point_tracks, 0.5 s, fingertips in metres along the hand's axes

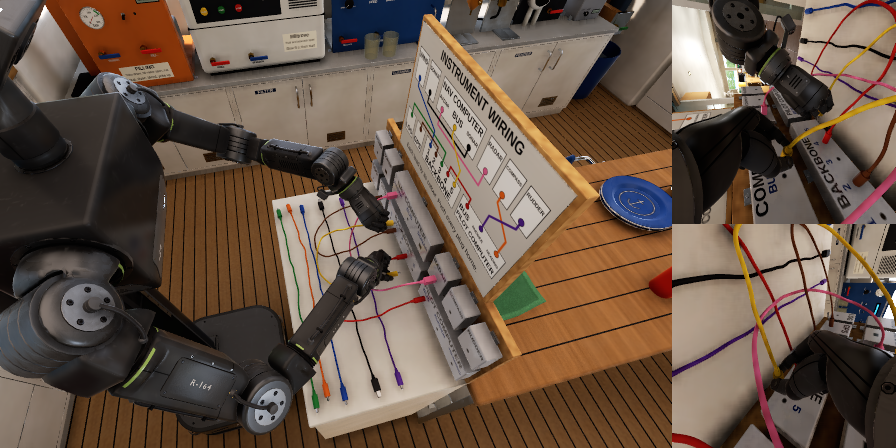R 141 136 880, 72 42 55, -22 -61 76, 3, tips 13 29 105, 13 51 106, 6 38 53, -9 36 47, -18 35 43. L 120 -2 835, 68 27 68, -24 -79 56, 2, tips 8 -30 103, 14 -51 105, 6 -38 52, -8 -36 47, -19 -35 43. Base. Camera 1661, -1 -58 -82
0: (356.9, 257.3, 0.814)
1: (388.8, 276.6, 0.871)
2: (386.0, 270.5, 0.888)
3 thumb: (0.013, 0.029, 0.105)
4 index: (0.013, 0.051, 0.106)
5 middle: (0.006, 0.038, 0.053)
6 ring: (-0.009, 0.036, 0.047)
7 little: (-0.018, 0.035, 0.043)
10: (351.8, 207.7, 0.753)
11: (380.5, 218.7, 0.841)
12: (383.2, 225.4, 0.829)
13 thumb: (0.008, -0.030, 0.103)
14 index: (0.014, -0.051, 0.105)
15 middle: (0.006, -0.038, 0.052)
16 ring: (-0.008, -0.036, 0.047)
17 little: (-0.019, -0.035, 0.043)
base: (0.000, 0.000, 0.000)

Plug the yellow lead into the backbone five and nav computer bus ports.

0: (365.8, 255.8, 0.813)
1: (396.9, 274.6, 0.872)
2: (394.2, 269.2, 0.887)
3 thumb: (0.014, 0.040, 0.101)
4 index: (0.015, 0.039, 0.102)
7 little: (-0.018, 0.034, 0.043)
10: (363.1, 206.3, 0.752)
11: (387.6, 217.1, 0.846)
12: (390.8, 223.1, 0.835)
13 thumb: (0.010, -0.039, 0.101)
14 index: (0.015, -0.044, 0.102)
15 middle: (0.006, -0.037, 0.053)
17 little: (-0.018, -0.035, 0.043)
